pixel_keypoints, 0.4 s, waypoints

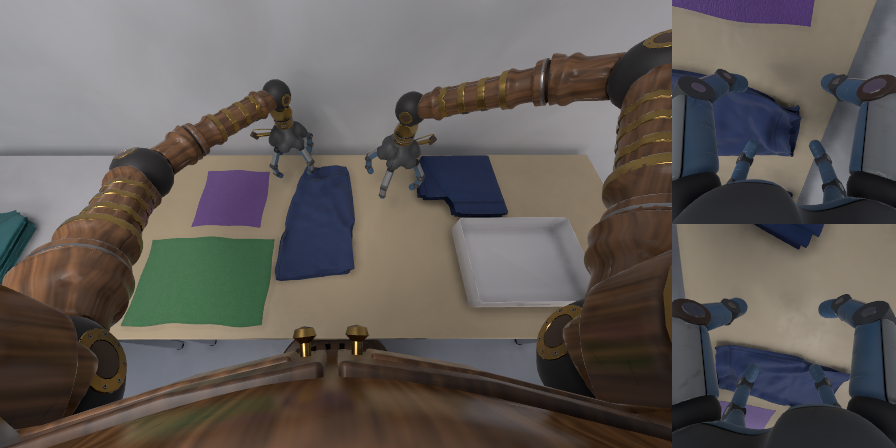R 192 -161 941, 0 47 88, -45 79 -42, 136, tips 0 -79 179, 75 0 179, 0 77 179, -75 0 179. L -156 -239 1027, 5 47 88, -77 -55 33, 135, tips 0 79 179, 77 0 179, 0 -75 179, -76 0 179. Base. Camera 1704, 0 -46 -89

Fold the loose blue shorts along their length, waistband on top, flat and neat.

R550385526553401518536442528t500509500i492500500m500492500r508500500 L454370508448392504474418510t500491500i492500500m500508500r508500500 B500500500
